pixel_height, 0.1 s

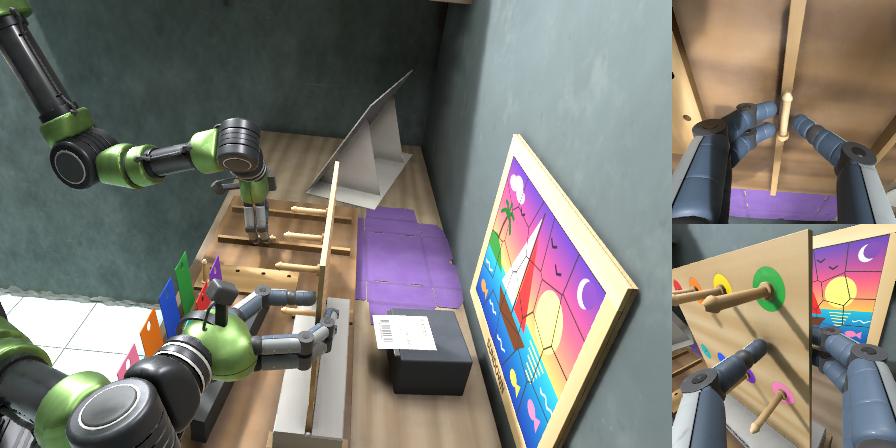R 10 385 457, 85 0 53, 53 0 -85, 30, tips 0 -25 145, 12 23 146, -12 23 146. L -104 568 912, 15 99 -1, 4 0 100, 15, tips 0 16 146, 12 -15 147, -12 -16 147. Base. Camera 614, 5 50 86, 100 -9 0

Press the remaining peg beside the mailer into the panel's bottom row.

R314311229500500500499t500500500i500500500m500499500 L262234044500500500499t500500500i500500500m500499500 B500500500
